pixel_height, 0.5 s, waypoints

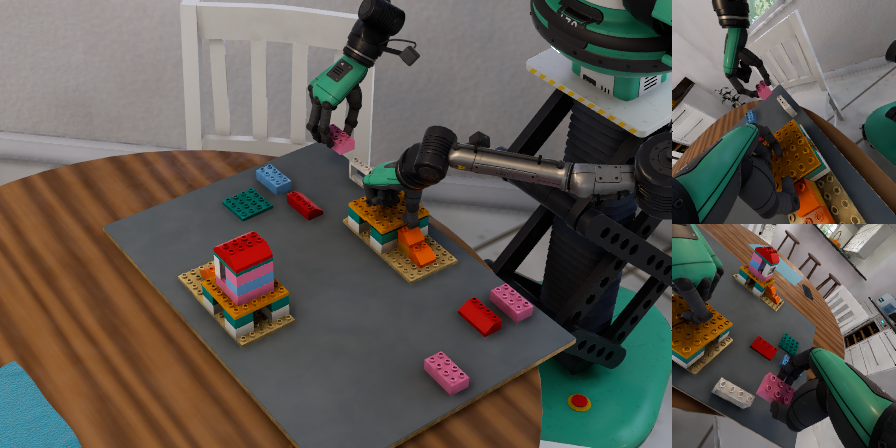R 11 1065 1608, 1 100 0, -81 1 -59, 26, tips 15 26 124, 23 68 125, 6 68 125, -10 43 56, -22 41 51. L 108 1099 1419, -1 100 1, 53 1 -85, 20, tips 17 -23 107, 17 -70 108, 6 -45 63, -10 -43 56, -22 -42 51. Base. Camera 1162, 1 62 79, 100 -1 0

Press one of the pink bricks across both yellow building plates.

R336134096500500500485t501517495i499490498m499490497r500501500l501499501 L395215064500500500505t500503500i500496500m500500500r500500500l501500500 B500500500
